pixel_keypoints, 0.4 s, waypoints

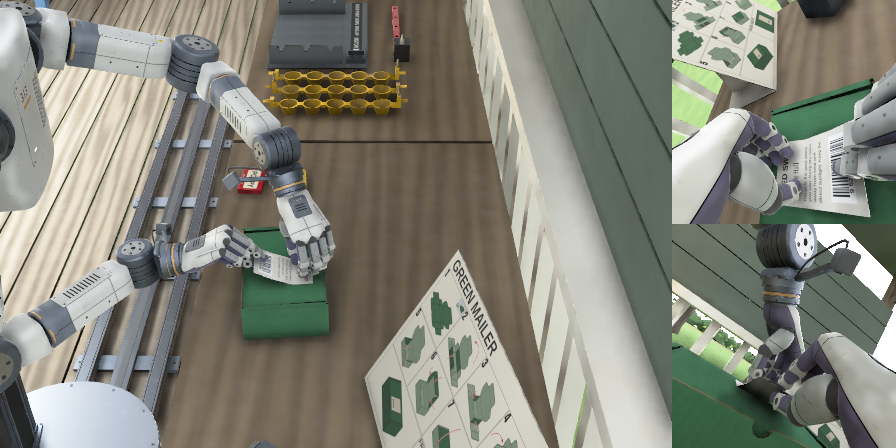R -143 65 1653, 87 39 29, 49 -71 -52, 0, tips 15 39 124, 17 52 126, 6 45 63, -10 43 56, -22 42 51. L -67 76 1661, 2 81 59, -48 -51 71, 24, tips 15 -27 124, 21 -66 125, 4 -66 125, -13 -68 121, -28 -70 109. Base. Camera 1135, -1 -81 -59

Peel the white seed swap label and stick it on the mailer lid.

R364514500419559502427542498t500486500i498511500m500499507r500499503l500499503 L461488504458554506470575503t500500500i500498501m500497501l500501500
